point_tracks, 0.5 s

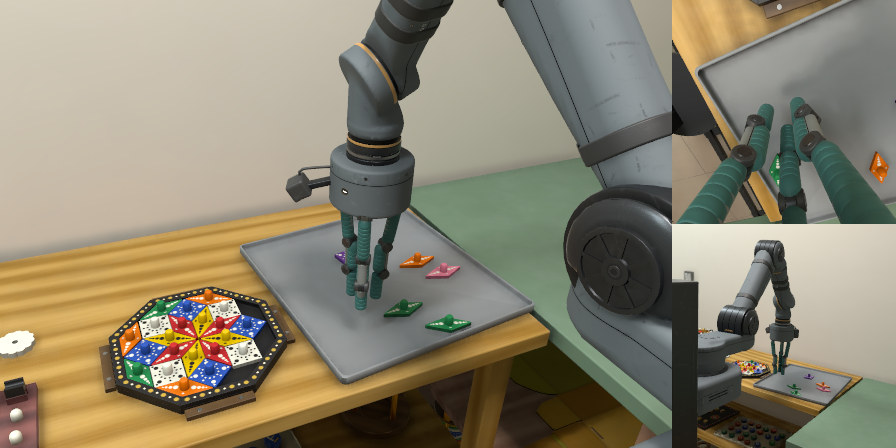R 36 91 793, -4 87 50, -76 -34 55, 22. Base. Camera 535, 3 -87 -49
0: (367.7, 212.1, 0.734)
1: (374.4, 296.8, 0.782)
2: (350.0, 284.1, 0.805)
base: (0.000, 0.000, 0.000)

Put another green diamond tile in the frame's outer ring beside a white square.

0: (411.7, 210.6, 0.773)
1: (415.7, 291.4, 0.821)
2: (392.0, 279.0, 0.845)
